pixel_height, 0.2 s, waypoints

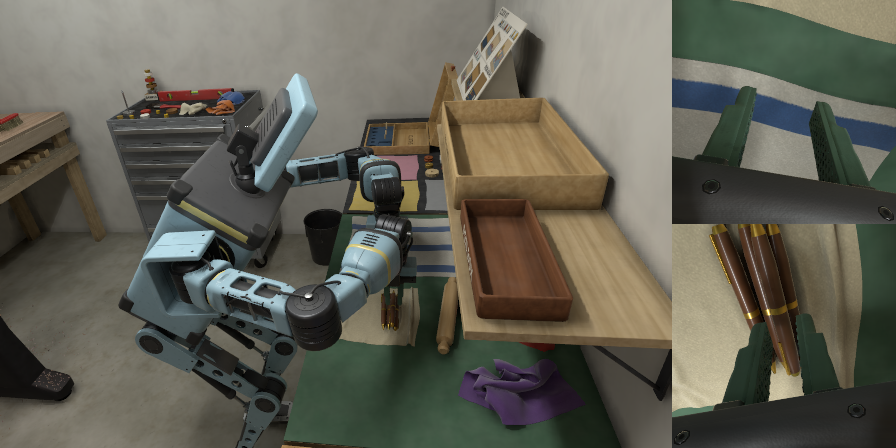R 86 781 899, -1 100 0, 99 1 -14, 19. L 88 757 1060, 0 100 1, -99 0 17, 41. Base. Camera 833, -4 52 86, 100 8 0

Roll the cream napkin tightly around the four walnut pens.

R395304050 L393261065500500500498
